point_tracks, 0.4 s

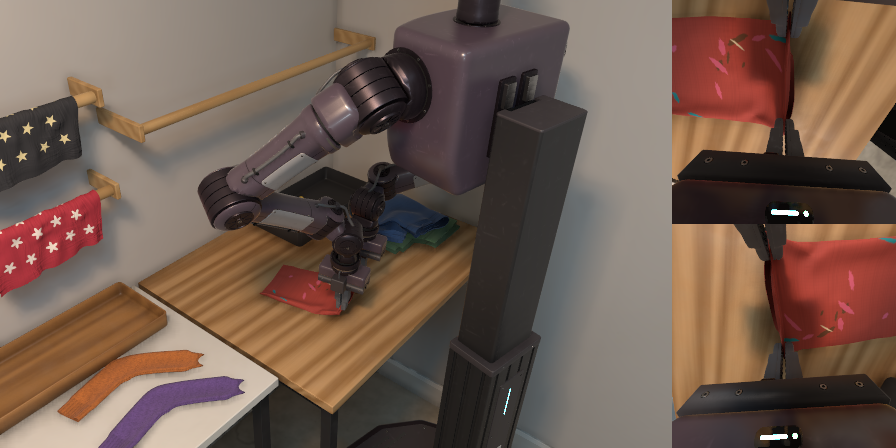R 56 127 1602, -9 84 53, -93 -27 26, 4. L 14 189 1506, -5 77 63, 92 28 -27, 3. Base. Camera 1822, 3 -84 -54
0: (362.4, 233.7, 1.538)
1: (361.3, 274.5, 1.599)
2: (352.5, 271.8, 1.605)
10: (344.0, 265.4, 1.430)
11: (345.4, 303.7, 1.502)
12: (336.5, 300.7, 1.509)
base: (0.000, 0.000, 0.000)

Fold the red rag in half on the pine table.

0: (357.2, 224.0, 1.533)
1: (354.6, 264.9, 1.595)
2: (345.0, 261.5, 1.601)
10: (338.4, 254.8, 1.424)
11: (338.3, 293.6, 1.498)
12: (328.3, 289.9, 1.504)
